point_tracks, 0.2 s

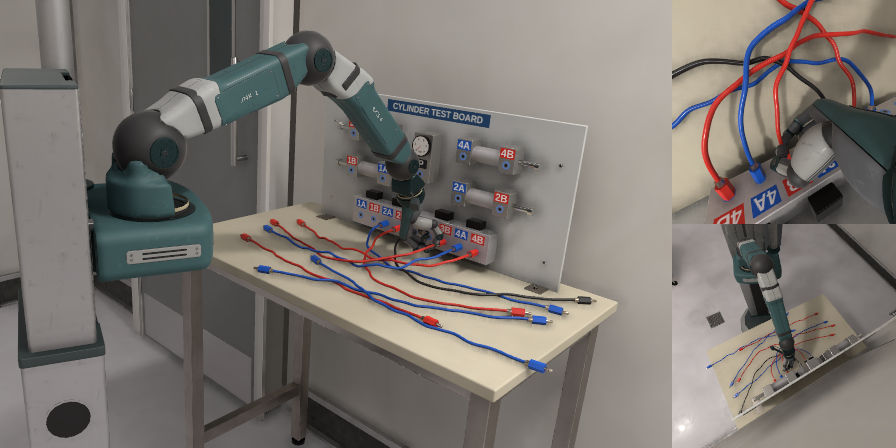R 242 56 1506, 78 58 21, -57 53 63, 0, tips 18 35 105, 20 51 107, 7 45 63. Base. Camera 1396, 5 -95 -31
0: (397.7, 216.8, 1.481)
1: (438.7, 244.1, 1.500)
2: (433.1, 248.3, 1.513)
3: (0.018, 0.035, 0.105)
4: (0.020, 0.051, 0.107)
5: (0.007, 0.045, 0.063)
base: (0.000, 0.000, 0.000)

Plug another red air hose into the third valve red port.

0: (399.1, 215.9, 1.488)
1: (440.1, 242.7, 1.507)
2: (434.5, 247.0, 1.519)
3: (0.021, 0.060, 0.089)
4: (0.024, 0.029, 0.089)
